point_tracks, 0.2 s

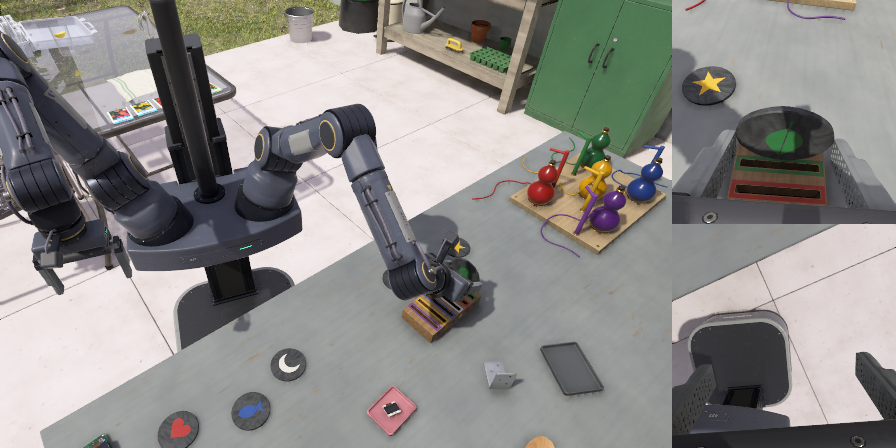R -458 103 845, 0 73 68, -94 23 -24, 110. L 283 116 1009, 63 6 77, 64 52 -56, 74. Base. Camera 1663, 0 -73 -68
0: (66.8, 232.3, 0.763)
1: (129.1, 269.0, 0.861)
2: (55.1, 286.7, 0.829)
10: (436.3, 276.0, 0.916)
11: (477.6, 286.9, 0.982)
12: (444.5, 262.5, 1.035)
base: (0.000, 0.000, 0.000)

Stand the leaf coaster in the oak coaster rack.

0: (66.8, 232.3, 0.763)
1: (129.1, 269.1, 0.861)
2: (55.1, 286.7, 0.829)
10: (435.0, 280.6, 0.926)
11: (474.3, 290.0, 0.995)
12: (444.6, 267.7, 1.043)
